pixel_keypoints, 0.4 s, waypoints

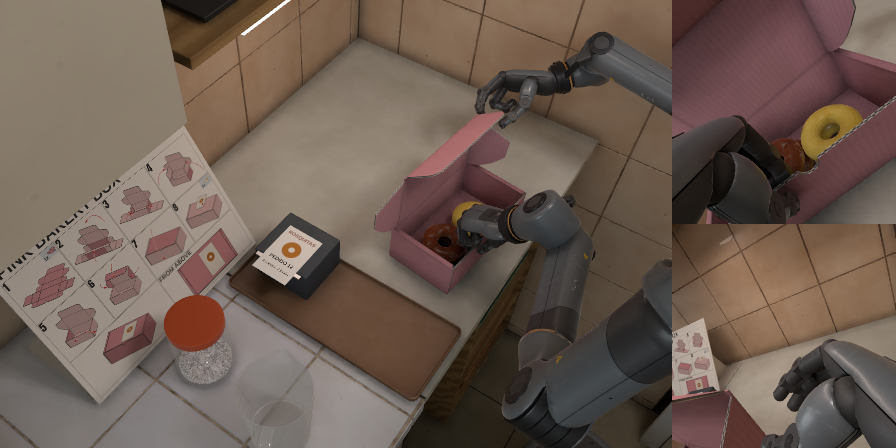R 311 -215 1358, -59 80 -5, -75 -52 41, 34, tips 17 21 123, 26 72 125, 6 72 124, -13 41 66. L 267 41 1301, -3 61 79, 73 55 -40, 0, tips 18 -38 122, 24 -51 123, 6 -51 123, -14 -43 56. Base. Camera 1995, 1 -63 -78

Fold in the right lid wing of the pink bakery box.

R689271501667355503641332505t500496500i501504500m500505500r500500500 L651475504644539503635530503t504476489i499513494m500512494r500500500 B500500500
